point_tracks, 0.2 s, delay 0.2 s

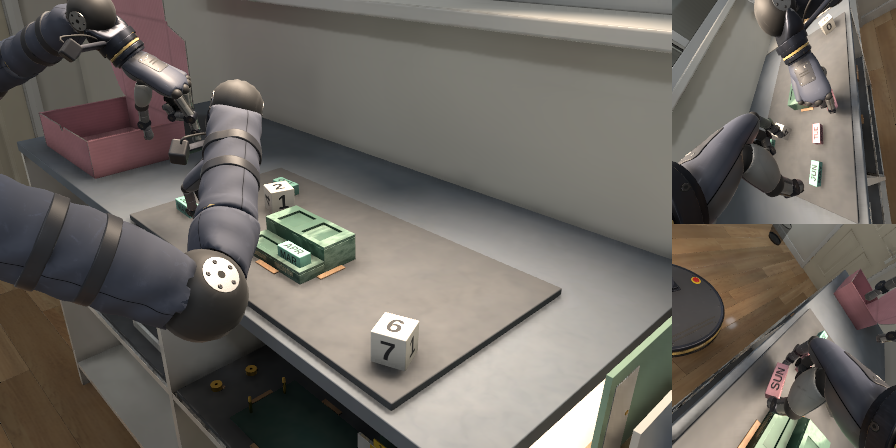R -187 10 967, 21 88 42, -80 -9 60, 34, tips 15 13 124, 15 77 125, 6 45 63, -10 43 56, -22 41 51. L -277 -153 1036, 5 83 56, -97 -9 21, 49, tips 15 -3 125, 15 -90 125, 6 -43 74, -10 -40 66, -21 -39 59. Camera 487, -2 -90 -44
0: (193.9, 158.6, 0.917)
1: (228.8, 230.7, 0.951)
2: (205.7, 227.4, 0.983)
3: (0.015, 0.013, 0.124)
4: (0.015, 0.077, 0.125)
5: (0.006, 0.045, 0.063)
6: (-0.010, 0.043, 0.056)
7: (-0.022, 0.041, 0.051)
10: (156.6, 64.0, 0.969)
11: (152.7, 131.8, 1.043)
12: (190.2, 134.2, 1.029)
13: (0.015, -0.003, 0.125)
14: (0.015, -0.090, 0.125)
15: (0.006, -0.043, 0.074)
16: (-0.010, -0.040, 0.066)
17: (-0.021, -0.039, 0.059)

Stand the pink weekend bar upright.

0: (176.8, 168.7, 0.898)
1: (224.3, 228.3, 0.957)
2: (205.8, 228.8, 0.977)
3: (0.016, 0.036, 0.120)
4: (0.017, 0.055, 0.120)
7: (-0.021, 0.041, 0.052)
10: (156.6, 64.0, 0.969)
11: (152.5, 131.8, 1.043)
12: (190.4, 134.2, 1.029)
13: (0.014, -0.002, 0.124)
14: (0.015, -0.091, 0.125)
